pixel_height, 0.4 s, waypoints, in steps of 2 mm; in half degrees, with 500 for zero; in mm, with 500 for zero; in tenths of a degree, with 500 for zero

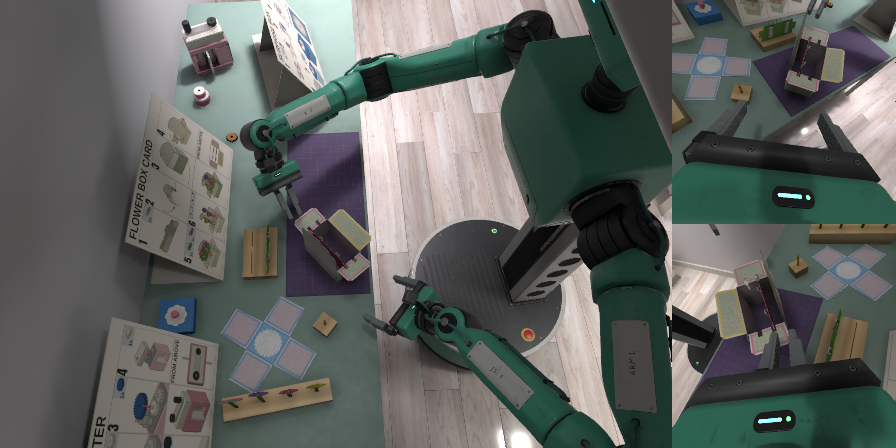R -132 1062 575, 37 66 -65, -87 -1 -50, 14. L 86 1052 343, -63 61 49, 62 1 79, 106. Base. Camera 1989, -2 89 45, 100 2 0

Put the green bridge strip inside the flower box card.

R270203459500539501512 L383298469500500500500 B500500500
